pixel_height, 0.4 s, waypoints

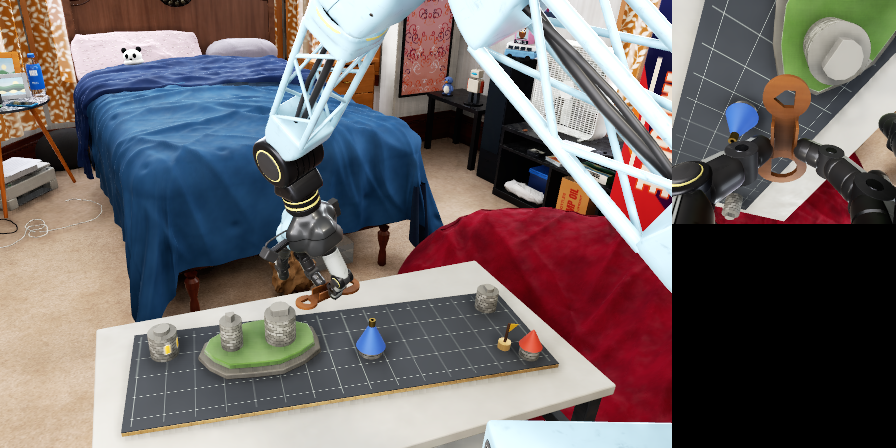R -8 555 858, 21 96 18, -65 1 76, 18, tips 0 -23 175, 30 94 176, 0 19 177, -30 95 176. Camera 706, 1 45 89, 100 -2 0

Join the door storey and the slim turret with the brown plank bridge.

R275287151500534500485t500511496i500500500m500482493r500500500
